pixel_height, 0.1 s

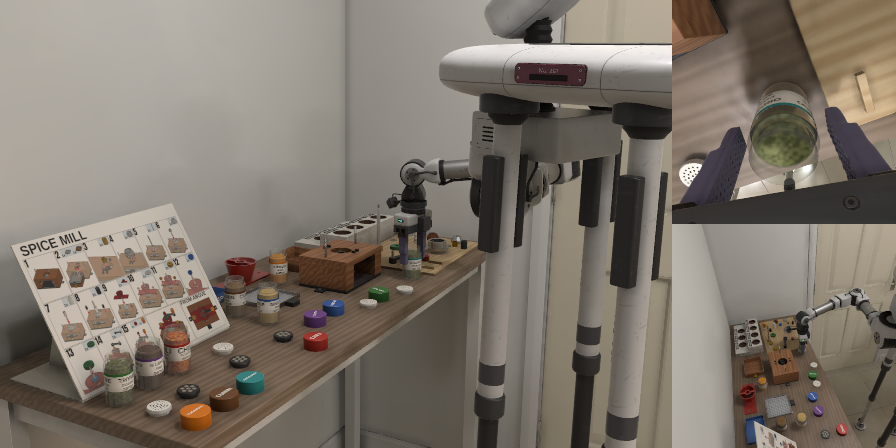R 199 561 1995, 0 100 0, 64 1 77, 66. Base. Camera 620, 0 23 97, 100 0 0

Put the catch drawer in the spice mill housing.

R411248079 B500500500
